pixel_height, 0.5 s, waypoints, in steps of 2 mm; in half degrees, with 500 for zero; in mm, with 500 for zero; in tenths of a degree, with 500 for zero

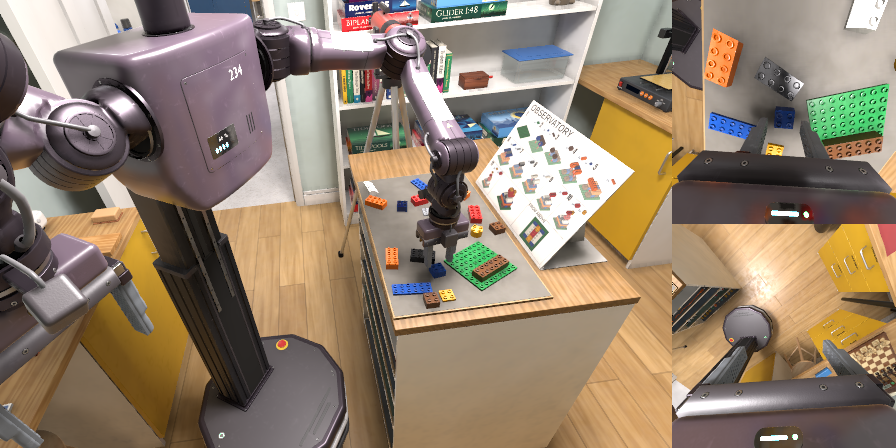R -252 309 194, 0 100 0, -44 0 -90, 110. L 204 679 696, 0 100 0, 97 0 26, 47. Base. Camera 1557, -5 62 78, 100 8 0

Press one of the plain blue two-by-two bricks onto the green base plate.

R088371624500500500500 L437264429500500500500 B500500500
